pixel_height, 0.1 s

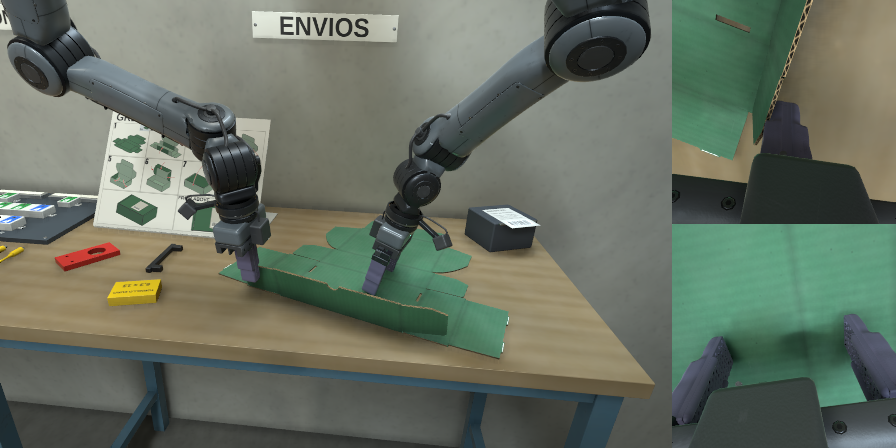R 101 417 747, -23 97 11, 43 0 90, 94. L -142 381 674, 8 98 16, -31 17 -94, 0. Base. Camera 435, 1 38 92, 100 -3 0

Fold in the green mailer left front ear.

R379278009500500500501 L255266053499482497500 B500500500
